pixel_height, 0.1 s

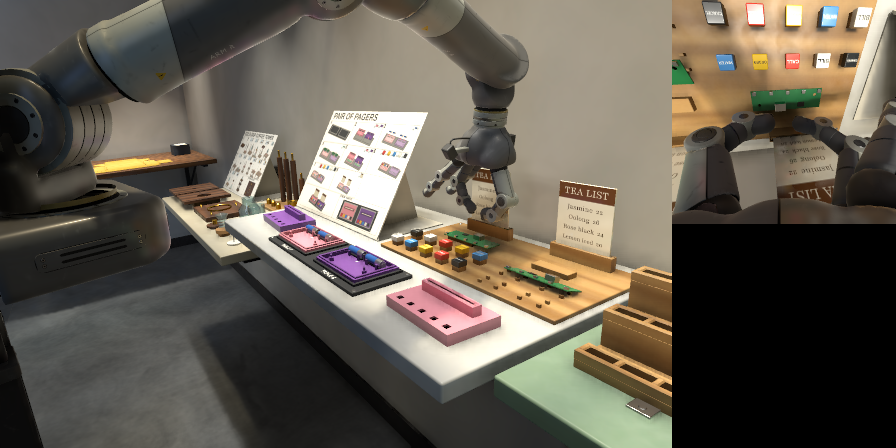R 263 261 880, -6 99 12, -43 -13 89, 21, tips 0 -23 158, 30 124 157, 0 21 160, -30 121 160. Base. Camera 327, -2 29 96, 100 7 0

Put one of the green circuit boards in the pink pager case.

R478221049499494499499t500500500i500501500r500504496 B500500500
